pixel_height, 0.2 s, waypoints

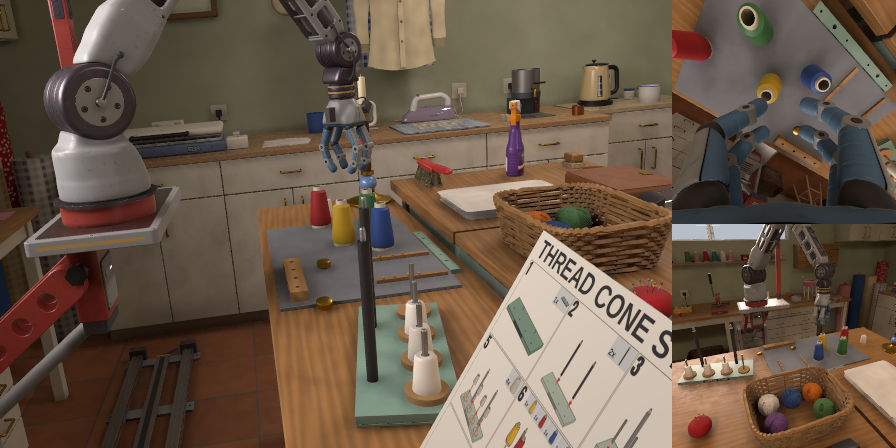R 6 257 1395, 1 100 0, 75 0 -67, 35, tips 19 -25 146, 18 26 146, -18 26 146, -18 -26 147. Base. Camera 458, -2 27 96, 100 8 0

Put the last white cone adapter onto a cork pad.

R347164201500500500500t500500500i500500500m500501500r500500500 B499518499
